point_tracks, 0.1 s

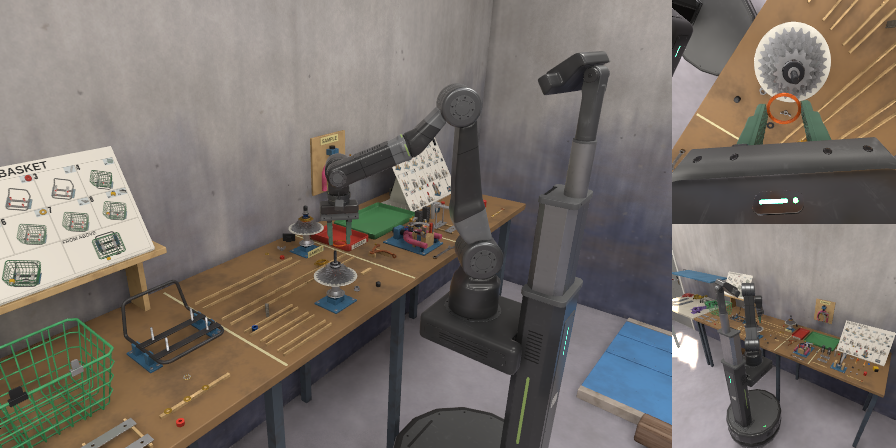R 11 48 1504, 2 93 38, -99 5 -9, 42. Base. Camera 812, -1 -93 -38
0: (337.9, 201.6, 1.458)
1: (348.6, 238.4, 1.507)
2: (328.3, 239.6, 1.501)
base: (0.000, 0.000, 0.000)

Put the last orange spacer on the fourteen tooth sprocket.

0: (334.4, 203.1, 1.434)
1: (343.4, 240.6, 1.482)
2: (326.5, 241.8, 1.475)
